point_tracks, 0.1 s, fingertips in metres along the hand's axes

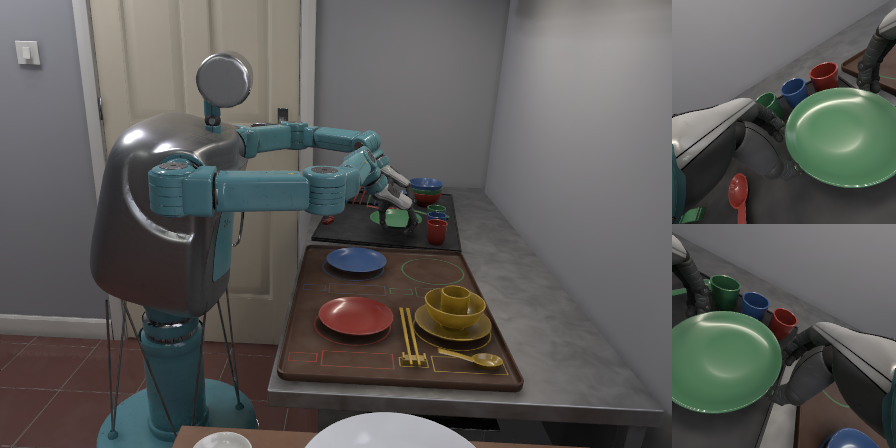R 167 8 1463, 0 82 57, 97 13 -19, 45, tips 12 17 124, 21 77 126, 4 77 126. L 184 -42 1605, -6 99 9, -100 -6 0, 45, tips 13 -16 125, 21 -77 125, 4 -76 125. Base. Camera 553, 3 -94 -34
0: (398.1, 188.7, 1.395)
1: (383.4, 224.2, 1.469)
2: (406.7, 227.4, 1.457)
3 thumb: (0.012, 0.017, 0.124)
4 index: (0.021, 0.077, 0.126)
5 middle: (0.004, 0.077, 0.126)
10: (398.3, 169.7, 1.594)
11: (384.7, 208.5, 1.605)
12: (406.0, 209.8, 1.605)
13 thumb: (0.013, -0.016, 0.125)
14 index: (0.021, -0.077, 0.125)
15 middle: (0.004, -0.076, 0.125)
base: (0.000, 0.000, 0.000)

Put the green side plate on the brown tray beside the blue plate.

0: (397.7, 185.3, 1.396)
1: (383.2, 220.9, 1.470)
2: (405.9, 224.0, 1.458)
3 thumb: (0.021, 0.018, 0.124)
4 index: (0.022, 0.075, 0.125)
5 middle: (0.004, 0.076, 0.125)
10: (398.4, 167.3, 1.589)
11: (387.2, 206.3, 1.599)
12: (403.7, 207.4, 1.599)
13 thumb: (0.020, -0.019, 0.124)
14 index: (0.022, -0.074, 0.125)
